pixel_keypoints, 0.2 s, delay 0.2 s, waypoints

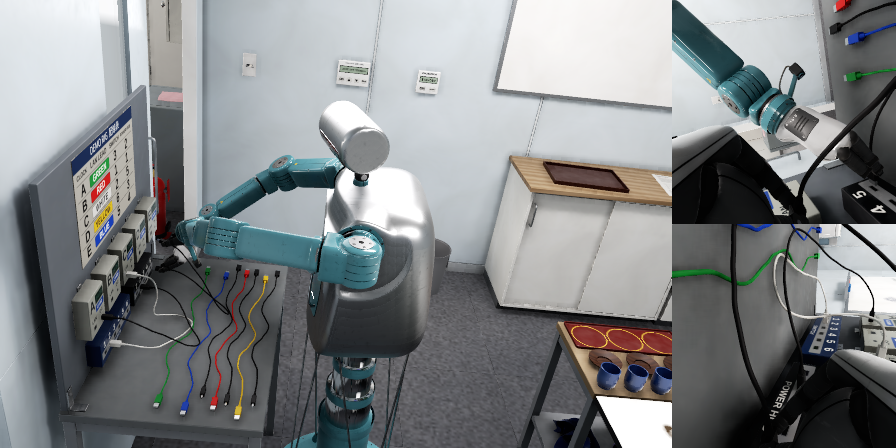R -551 138 1927, -81 52 28, -1 46 -89, 5, tips 15 32 125, 16 59 126, 7 45 63. L -500 52 1797, -83 32 45, -31 42 -86, 1, tips 16 -35 124, 16 -58 125, 7 -45 63. Base. Camera 1138, 10 -88 -46

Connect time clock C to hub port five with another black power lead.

R353532500327560497326564502t501510497i501491497m500500500 L361506500331526502333523498t501494498i501506498m500500501 B500500500
